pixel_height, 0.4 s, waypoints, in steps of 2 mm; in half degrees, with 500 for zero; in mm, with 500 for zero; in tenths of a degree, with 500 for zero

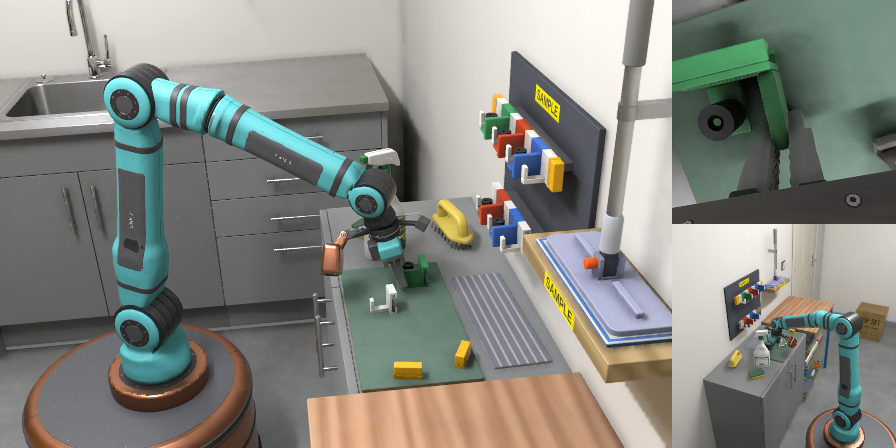R 101 899 1450, 26 97 1, 4 0 -100, 9. Base. Camera 1730, -2 46 89, 100 5 0

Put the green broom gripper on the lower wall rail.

R404258440500500501491 B500500500
